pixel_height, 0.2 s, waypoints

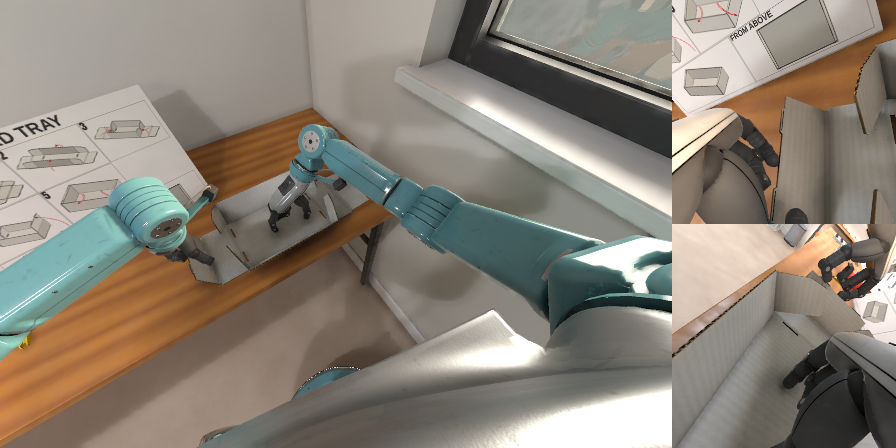R -118 511 365, 0 100 0, -86 0 -51, 48, tips 17 4 124, 15 90 125, 6 44 74. L -300 469 233, 22 97 -7, 93 -23 -28, 29, tips 16 -16 107, 16 -77 106, 6 -43 74. Base. Camera 527, 0 82 57, 100 0 0

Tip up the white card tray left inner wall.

R291224003499500500485t497507500i499499499m500500499 L190262063500511499499t500500500i500503501m500500500 B500500500
